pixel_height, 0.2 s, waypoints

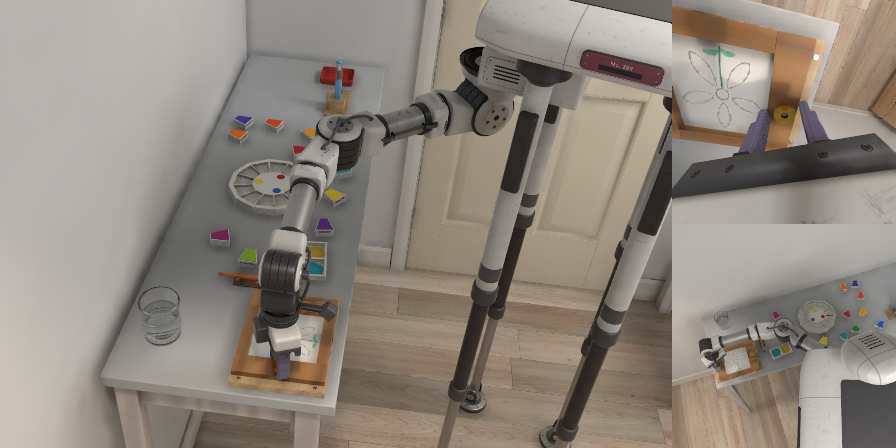R -46 1052 904, -1 100 0, 30 1 -95, 41. Base. Camera 1099, 3 63 78, 100 -5 0

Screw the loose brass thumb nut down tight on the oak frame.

R278361047501425499460 B500501500
